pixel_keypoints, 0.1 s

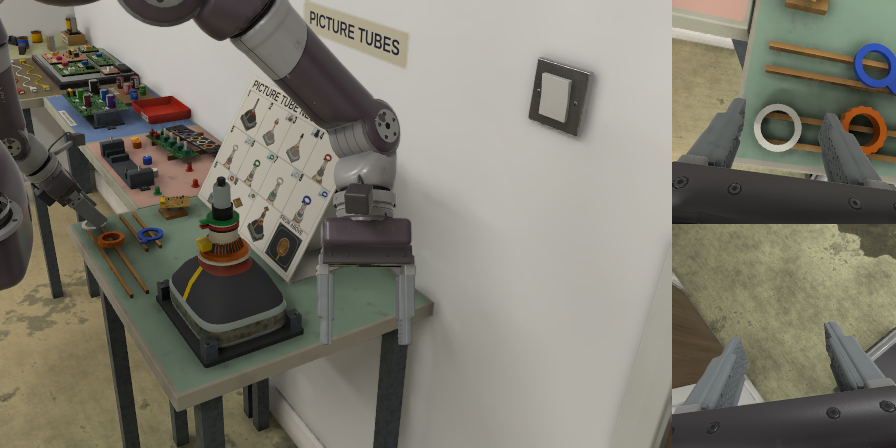R 32 118 734, 0 99 -15, -100 -1 -7, 74. L -503 -24 1415, 46 60 65, 54 40 -74, 70. Base. Camera 690, 3 -89 -46

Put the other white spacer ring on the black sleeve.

R528497500 L217432507266499507254474507 B500500500
